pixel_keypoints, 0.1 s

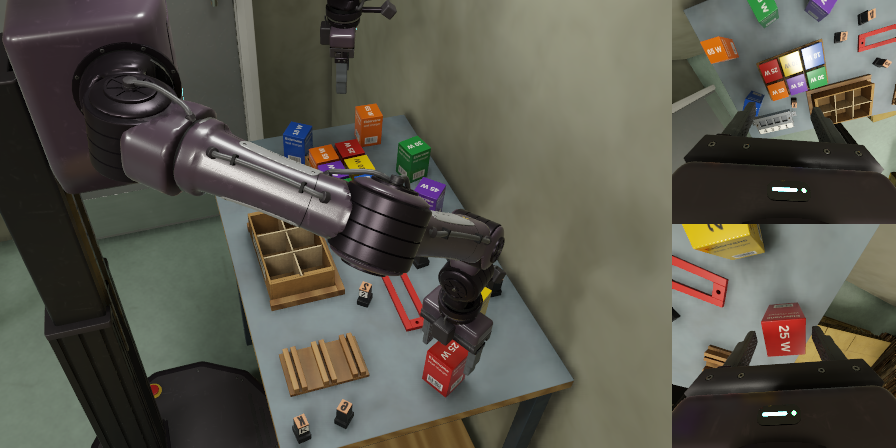R 197 223 1139, 0 71 71, 71 50 -50, 80. L 14 -307 1349, -1 71 70, -6 70 -71, 80. Base. Camera 1867, 1 -71 -71

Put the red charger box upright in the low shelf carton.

R620628502595672496628709507 L507198500 B500500500
